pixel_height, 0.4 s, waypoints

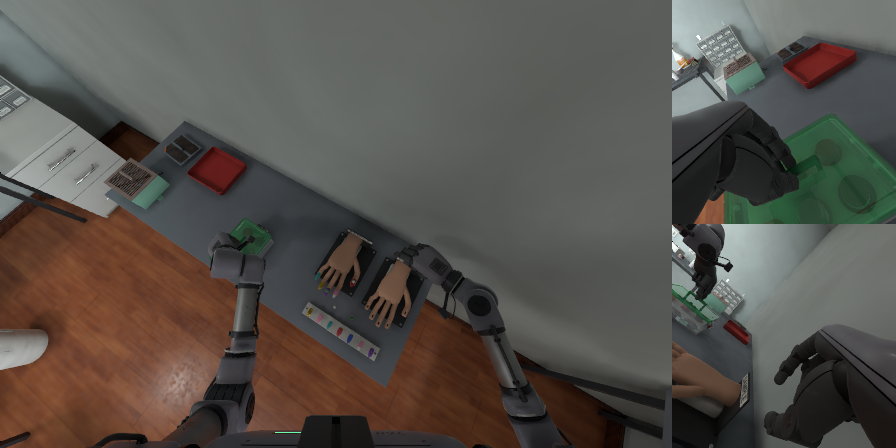R 206 711 165, -38 81 45, -65 -58 50, 18, tips 15 24 124, 22 69 125, 5 44 74, -11 40 66, -27 37 60. L -343 790 230, 9 98 16, 81 3 -59, 4, tips 15 -38 125, 21 -57 125, 5 -57 125, -12 -43 56, -28 -40 51. Base. Head 0 69. Camera 898, 0 93 36, 100 0 0

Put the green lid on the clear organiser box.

R402257187500500500499t500500500i500500500m500500500r500500500l500500500 L237244105500500500496t505466483i499515494m500519489r500500500l500500500 B500500500 E500500
